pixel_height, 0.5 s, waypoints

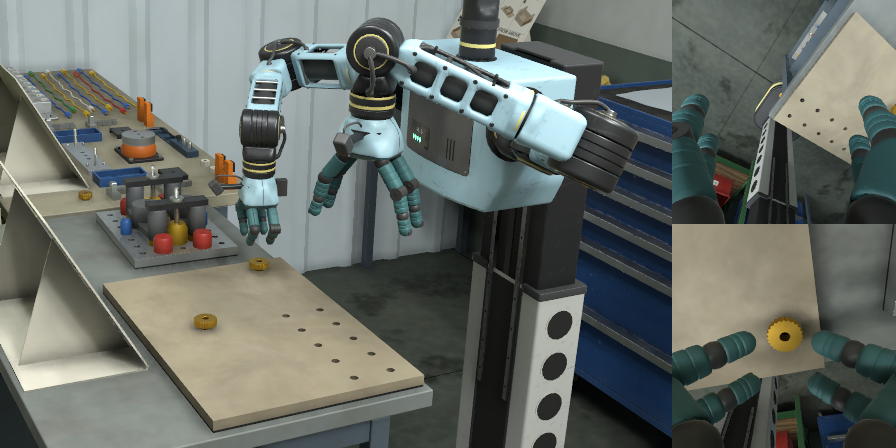R -110 758 1935, 0 100 0, -28 0 96, 35, tips 18 -26 110, 19 26 110, -19 26 110, -19 -26 110. L 63 497 1399, 0 100 0, -88 0 47, 112, tips 19 66 131, 19 -66 131, -19 -66 131, -19 66 131. Base. Camera 831, 2 35 94, 100 -5 0

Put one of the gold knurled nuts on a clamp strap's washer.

R257244069499500499501t500500501i500500501m500500500r500500501 L365211334 B500500500
